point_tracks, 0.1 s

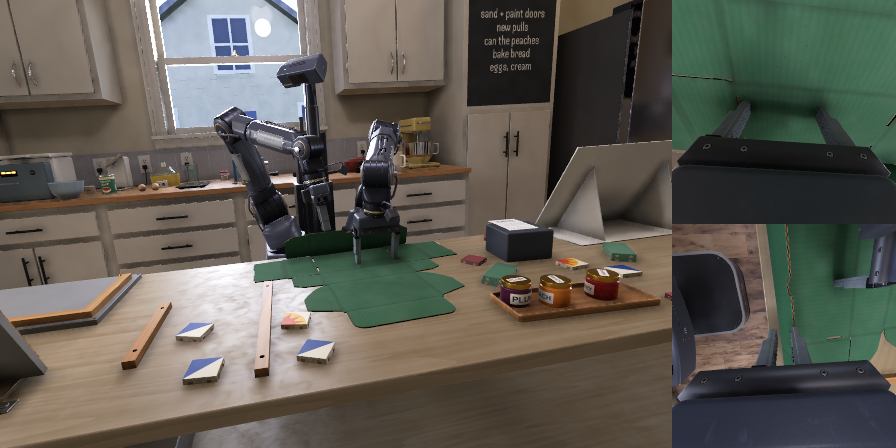R -29 6 1029, 22 97 14, 20 10 -98, 17. L 107 87 958, 3 94 35, -97 11 -20, 90. Base. Camera 1142, -6 -97 -22
0: (315.4, 183.8, 1.011)
1: (323.7, 224.4, 1.047)
2: (325.9, 225.7, 1.010)
10: (375.7, 213.0, 0.916)
11: (355.5, 258.3, 0.947)
12: (394.7, 253.0, 0.969)
base: (0.000, 0.000, 0.000)

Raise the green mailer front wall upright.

0: (306.2, 189.8, 1.015)
1: (318.1, 226.8, 1.075)
2: (321.9, 231.0, 1.012)
10: (376.9, 208.0, 0.912)
11: (359.1, 253.1, 0.945)
12: (392.8, 248.9, 0.964)
